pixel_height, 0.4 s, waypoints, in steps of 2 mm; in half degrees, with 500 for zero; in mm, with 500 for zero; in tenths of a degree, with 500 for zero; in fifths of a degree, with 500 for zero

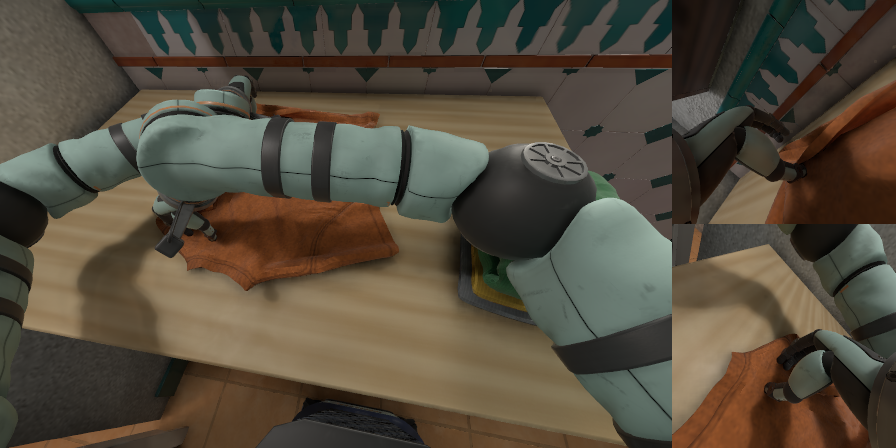R -243 321 205, 0 100 0, -93 0 35, 30, tips 13 18 104, 18 60 105, 3 60 105. L -208 302 525, -9 82 57, 14 57 -81, 45, tips 12 -10 105, 18 -68 105, 4 -68 105. Base. Head 10 33. Camera 1124, -6 83 55, 100 7 0

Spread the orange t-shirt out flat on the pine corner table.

R199232401t500500501i500500501m500500501 L252102411500500500501t500500500i500500500m500500500 B500500500
